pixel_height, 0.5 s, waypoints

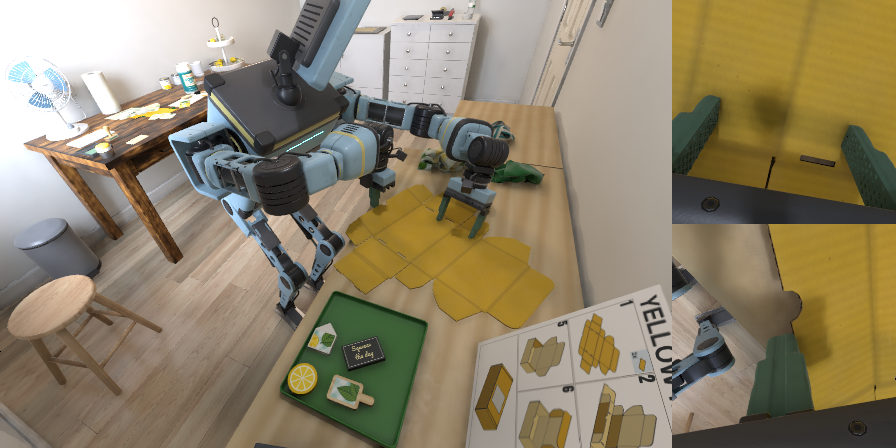R 75 552 722, -1 100 -1, 63 0 -78, 0. L 292 576 630, -26 94 -22, -64 0 77, 92. Base. Camera 594, -5 66 75, 100 7 0

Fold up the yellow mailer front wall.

R372207016488501489500 L454228000500501499501 B500500500
